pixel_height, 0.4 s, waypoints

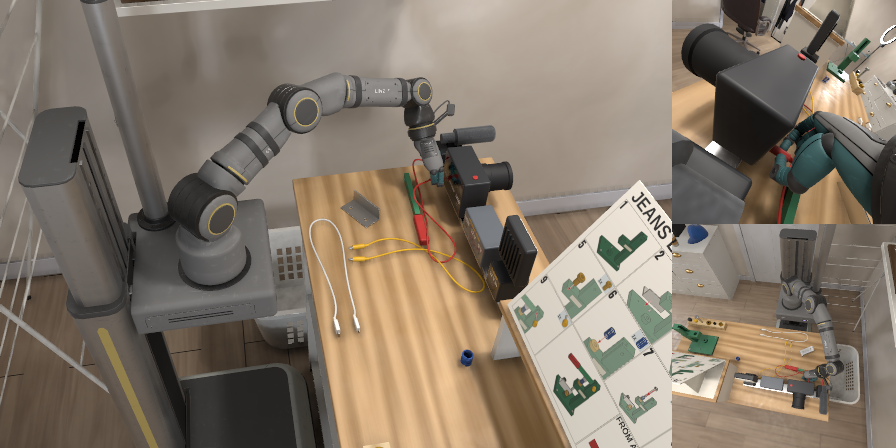R 236 976 1126, 21 97 11, 11 9 -99, 0, tips 14 29 90, 16 46 92, 6 38 53. Base. Camera 1030, 0 70 71, 100 0 0

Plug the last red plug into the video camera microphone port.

R439181054500500500501t506521486i505480482m500501500 B500500500
